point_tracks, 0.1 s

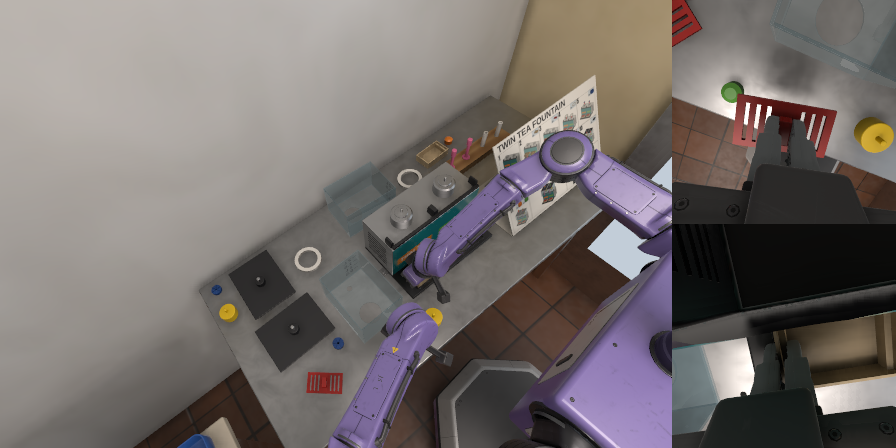R 219 149 1033, -3 35 94, 80 -55 23, 8. L 142 287 864, 0 45 89, 65 -68 34, 11. Base. Camera 1004, -13 -54 -83
0: (423.2, 265.6, 0.921)
1: (408.7, 278.8, 1.030)
2: (416.1, 273.0, 1.036)
10: (403.2, 335.7, 0.757)
11: (398.9, 339.5, 0.869)
12: (391.1, 349.9, 0.858)
base: (0.000, 0.000, 0.000)

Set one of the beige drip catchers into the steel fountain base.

0: (423.2, 265.5, 0.921)
1: (406.7, 280.3, 1.028)
2: (418.2, 271.3, 1.038)
10: (403.2, 335.5, 0.757)
11: (398.5, 339.8, 0.869)
12: (391.4, 349.3, 0.859)
